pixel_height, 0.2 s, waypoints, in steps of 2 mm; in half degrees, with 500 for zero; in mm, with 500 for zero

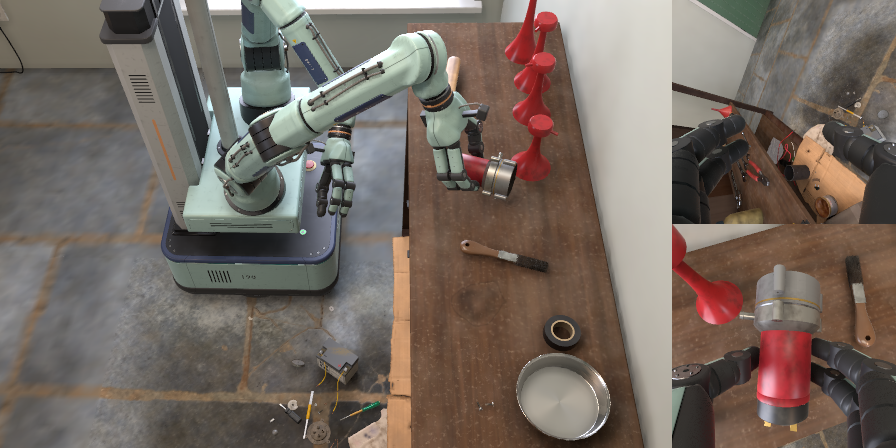R 212 1102 920, 40 90 -16, -42 3 -91, 46, tips 0 -34 176, 15 36 178, -15 34 177. L -87 1445 1091, -15 51 -84, -42 74 53, 85, tips 0 55 176, 15 -52 178, -15 -53 178. Camera 2081, -4 81 58, 100 5 0

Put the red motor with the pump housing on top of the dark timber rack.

R470174480500501500485t500531489i500473492m500477494 L329207318500500500501t500500500i500499500m500500500
